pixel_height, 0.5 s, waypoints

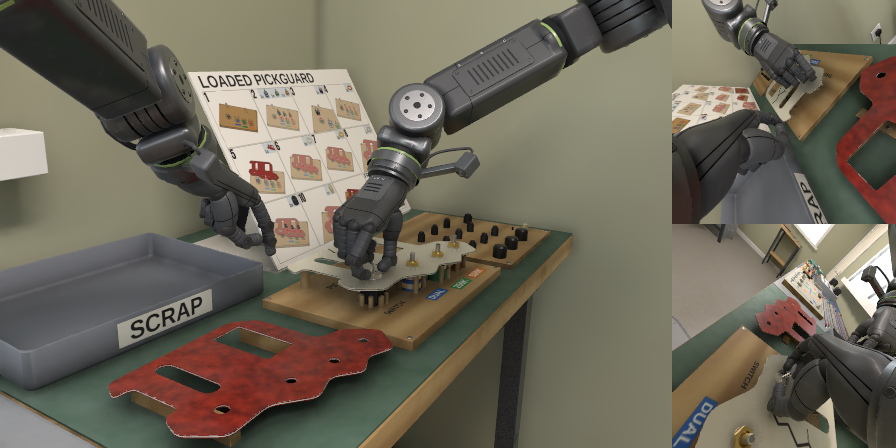R 44 243 653, -3 100 -3, -61 -4 -79, 10, tips 15 23 90, 15 55 91, 6 36 62, -8 34 55, -18 33 49. L -114 206 615, -11 99 8, -62 0 -78, 0, tips 28 -66 80, 24 -92 102, 5 -33 54, -8 -32 50, -19 -32 46. Base. Camera 273, 0 26 96, 100 -1 0

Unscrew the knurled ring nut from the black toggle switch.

R371276030498542502495t500504500i500497500m500501500r500500500l501500500 L226257066500500500501t500500500i500501500m500500500r500500500l500500500
